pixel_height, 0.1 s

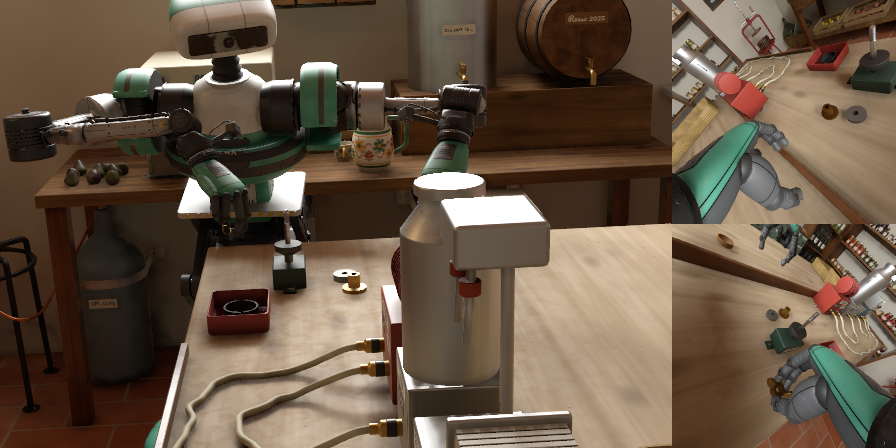R -221 567 1856, 0 100 1, 70 1 -72, 13, tips 16 29 124, 24 58 126, 7 56 125, -10 43 56, -22 42 51. L 160 527 1747, 0 100 0, 40 0 92, 64, tips 14 -7 124, 24 -86 125, 7 -86 125, -10 -40 66, -21 -39 59. Base. Camera 640, -1 29 96, 100 4 0

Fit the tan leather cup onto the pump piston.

R232228073500500500487t501507498i499494498m500499500r500500500l501499501 L462212113500500500499t500500500i500500500m500500500r500500500l500500500 B500500500
